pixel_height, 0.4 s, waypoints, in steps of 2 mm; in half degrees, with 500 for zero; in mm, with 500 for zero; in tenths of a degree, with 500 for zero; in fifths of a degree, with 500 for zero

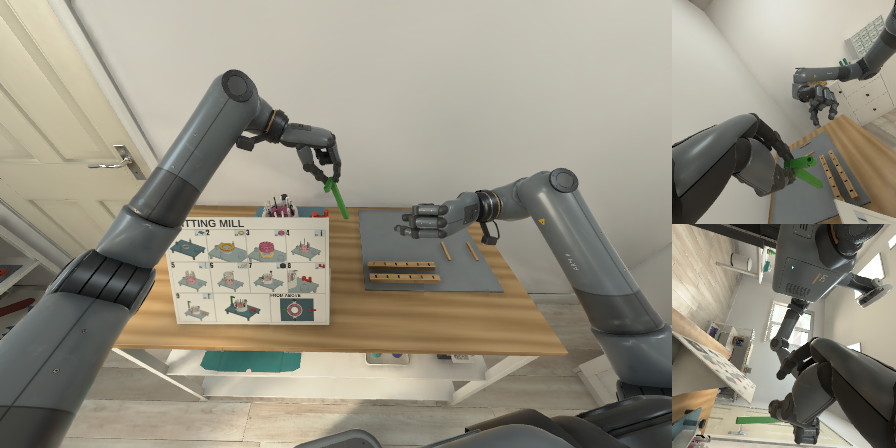R 148 316 359, -83 33 44, -53 -29 -80, 17, tips 17 23 123, 26 70 125, 6 43 75, -13 40 67. L -12 260 449, 35 94 0, -93 35 -11, 0, tips 16 -34 123, 24 -56 124, 6 -45 64, -14 -42 57. Base. Head -12 42. Camera 1425, 0 67 74, 100 0 0

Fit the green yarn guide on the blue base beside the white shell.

R404220554500500500501t500500500i500499500m500500500r500500500 L301173572499450509500t504486496i499513494m500500500r500501500 B500500500 E499500
